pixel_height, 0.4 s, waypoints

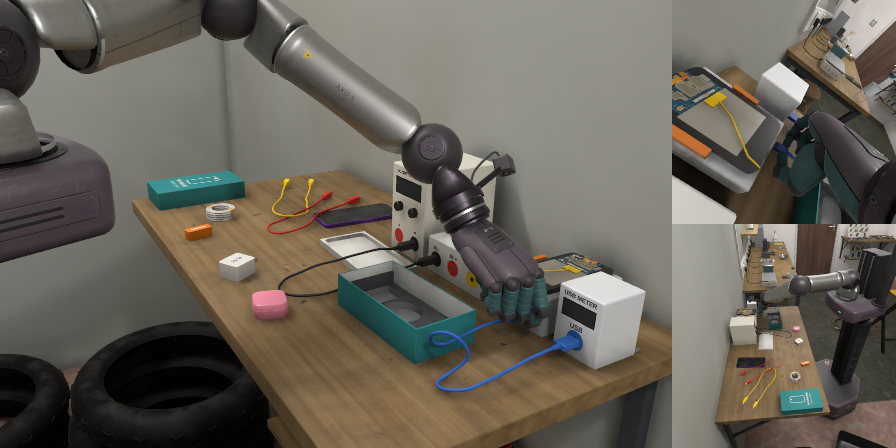R 221 391 696, 12 99 4, 56 -3 -83, 1, tips 19 36 106, 18 59 108, 6 45 63, -10 42 56, -22 41 51. Base. Camera 408, 0 35 94, 100 0 0

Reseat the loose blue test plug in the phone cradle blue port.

R517320017500514499499t501526480i506474478m500499501r500500500l501500500 B500500500
